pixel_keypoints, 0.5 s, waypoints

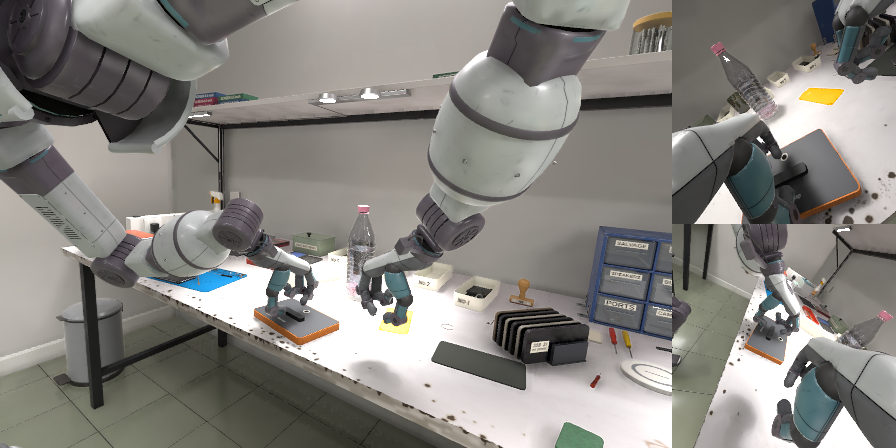R 90 188 658, -5 98 18, -56 -18 81, 10, tips 24 36 134, 26 80 136, 9 54 93. L -102 202 787, 2 98 20, -66 16 -74, 30, tips 24 -22 134, 25 -90 136, 9 -54 92. Base. Camera 362, 4 -99 -16

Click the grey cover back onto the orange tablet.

R548553500550645496538633503t500500500i500500500m500500500 L432512531427586534441579526t500496499i500499500m500500500 B500500500
